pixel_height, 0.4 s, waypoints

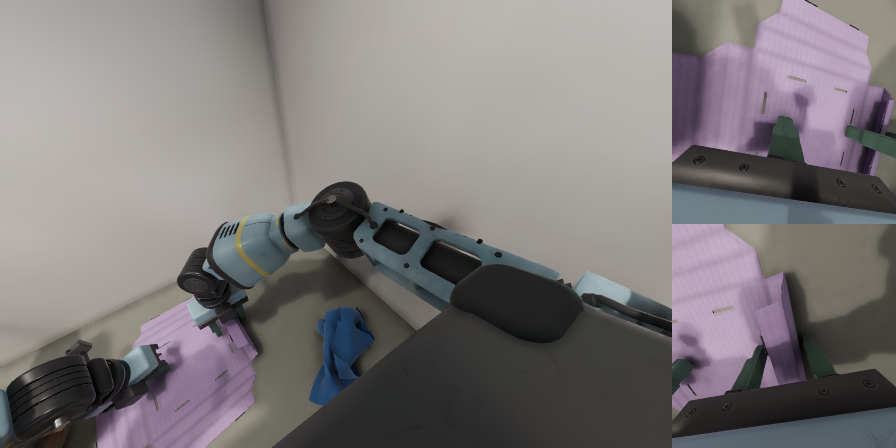R -272 567 272, -4 100 -3, 74 5 67, 51. L -387 567 168, 1 91 41, 74 -28 61, 0. Base. Camera 583, 0 65 76, 100 0 0

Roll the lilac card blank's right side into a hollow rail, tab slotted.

R222322033489500513500 L164370001500500500501 B500500500
